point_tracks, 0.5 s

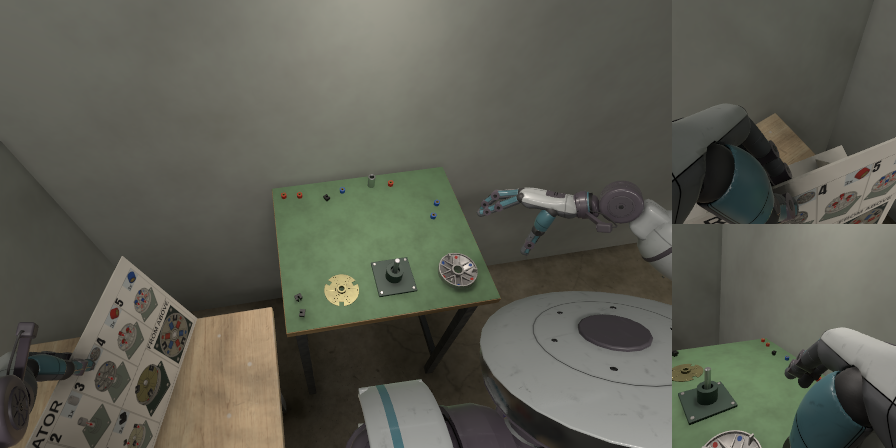R 434 14 1032, -49 62 62, -70 -70 15, 119, tips 21 -14 152, 30 130 154, 6 130 154. L -453 248 706, 31 21 93, 95 1 -32, 0, tips 22 -48 153, 29 -67 155, 6 -66 154. Base. Camera 1029, 0 -58 -81
0: (541.5, 197.7, 0.957)
1: (524.8, 247.6, 1.021)
2: (483.5, 209.7, 1.042)
3: (0.021, -0.014, 0.152)
4: (0.030, 0.130, 0.154)
5: (0.006, 0.130, 0.154)
10: (4.0, 373.6, 0.594)
11: (81.5, 365.1, 0.703)
12: (73.0, 363.7, 0.709)
13: (0.022, -0.048, 0.153)
14: (0.029, -0.067, 0.155)
15: (0.006, -0.066, 0.154)
base: (0.000, 0.000, 0.000)

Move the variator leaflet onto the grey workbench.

0: (541.6, 197.7, 0.957)
1: (525.0, 247.7, 1.021)
2: (483.7, 209.7, 1.042)
5: (0.006, 0.130, 0.155)
10: (-14.0, 372.3, 0.614)
11: (68.3, 364.8, 0.717)
12: (61.1, 363.9, 0.725)
13: (0.024, -0.059, 0.150)
14: (0.029, -0.061, 0.152)
15: (0.006, -0.061, 0.152)
